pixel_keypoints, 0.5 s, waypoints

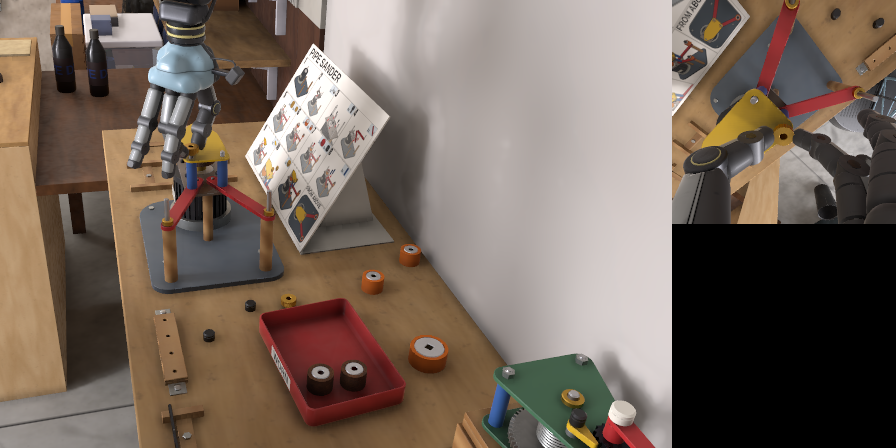R -250 -139 1231, -7 86 50, -46 42 -78, 19, tips 0 -23 175, 30 94 176, 0 19 177, -30 103 173. Camera 1572, 7 -86 -51

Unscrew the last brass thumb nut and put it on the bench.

R353267495359365491350372500t500508498i500499501m500487496r500503498
